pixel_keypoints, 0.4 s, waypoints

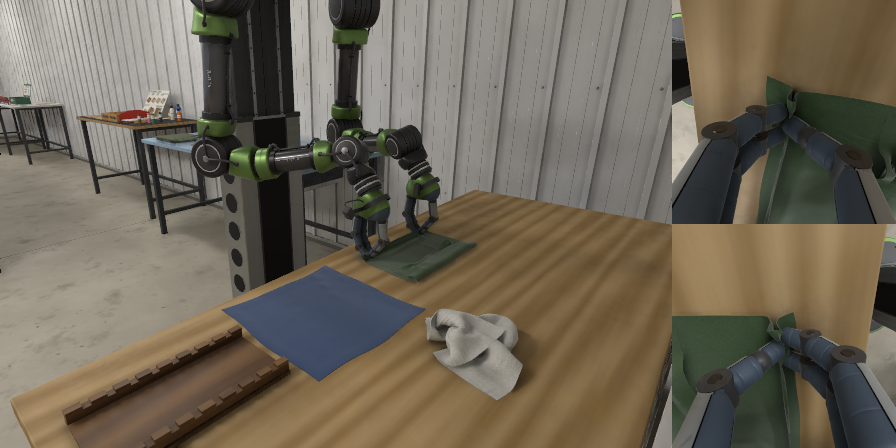R 80 64 1005, -2 93 38, -73 -28 63, 0, tips 0 -7 146, 12 5 147, -12 4 147. L 225 11 1147, -3 93 37, 78 26 -57, 0, tips 0 8 146, 12 -6 147, -12 -4 147. Base. Camera 1279, -1 -94 -34

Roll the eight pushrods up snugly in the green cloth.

R535464499536539495528533500t500512495i500491496m500489495 L585439499584503498578501498t500487494i500509495m500509495 B500500500
